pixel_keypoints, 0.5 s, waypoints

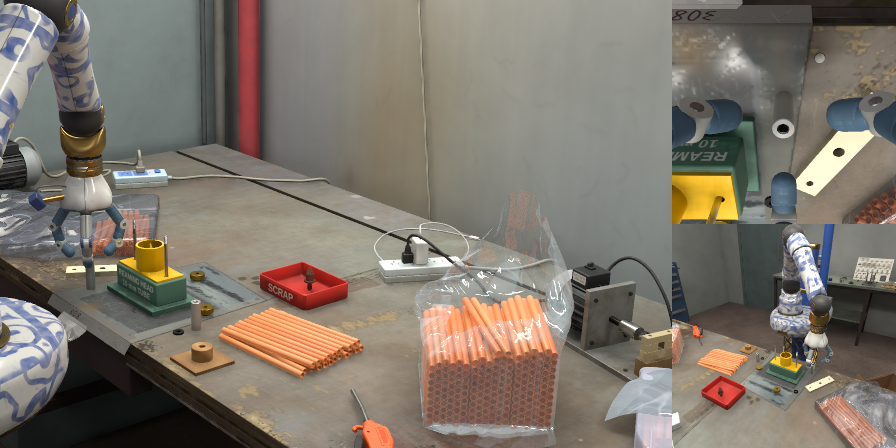R -426 56 1874, -2 95 31, -18 -31 93, 58, tips 0 -37 139, 32 19 138, -32 19 138. Base. Camera 718, 2 -95 -32

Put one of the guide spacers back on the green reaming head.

R252459503254566509255550497t500511494i488493494m512493494 B500500500
